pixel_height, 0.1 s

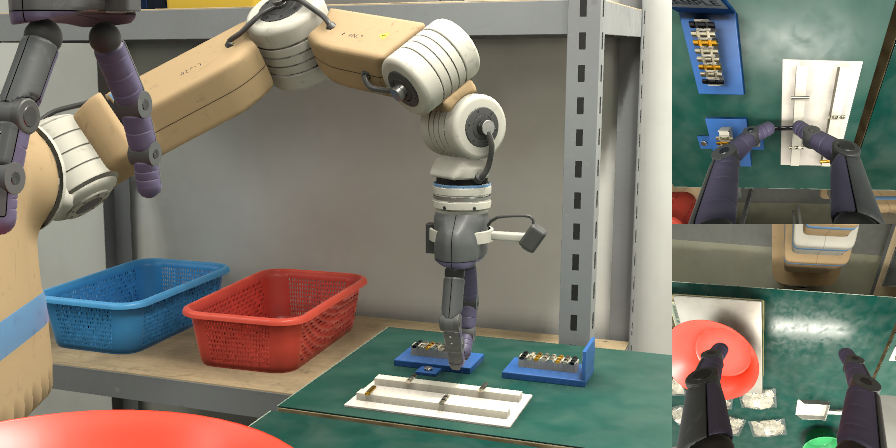R -150 80 612, 0 100 0, 36 0 93, 126, tips 0 -74 146, 0 74 147. L 128 311 1066, 0 100 0, -32 0 -95, 20, tips 0 18 146, 0 -18 147. Base. Camera 355, 0 16 99, 100 1 0

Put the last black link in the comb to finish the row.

R082189275500500500500 L461333049500504500485t500495499i500508498 B500500500
